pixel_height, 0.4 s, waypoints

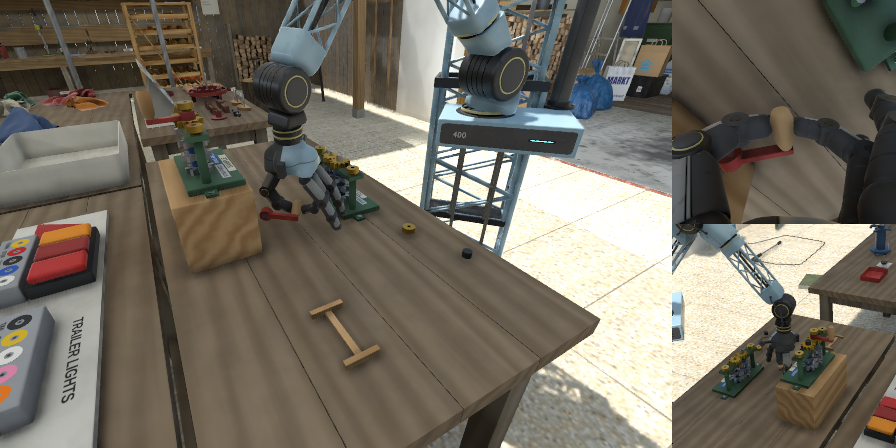R -97 388 702, 2 100 10, 97 1 -24, 18, tips 0 -23 157, 30 96 175, 0 18 160, -30 99 175. Base. Camera 436, -1 52 85, 100 2 0

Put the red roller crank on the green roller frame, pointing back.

R305208057531498494485t500509496i500499501m500486493r500499500 B500500500
